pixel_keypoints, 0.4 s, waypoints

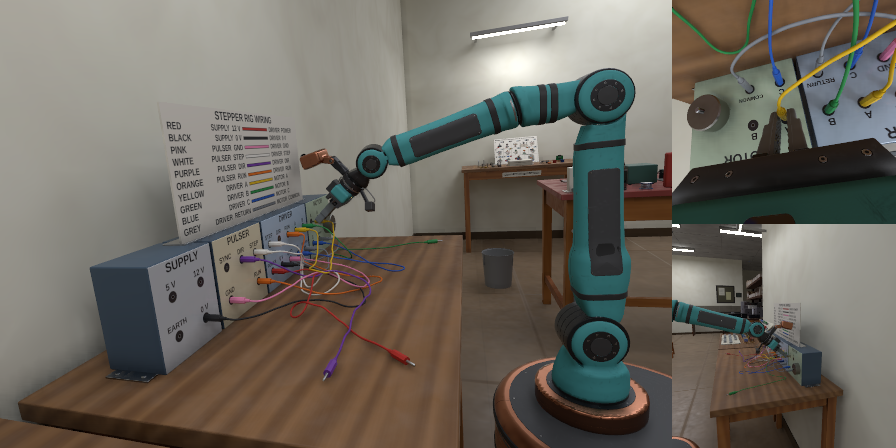R -43 -18 1169, -64 68 36, -31 20 -93, 11. Camera 310, -9 -98 -18

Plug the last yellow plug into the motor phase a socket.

R507446503482488499480490507
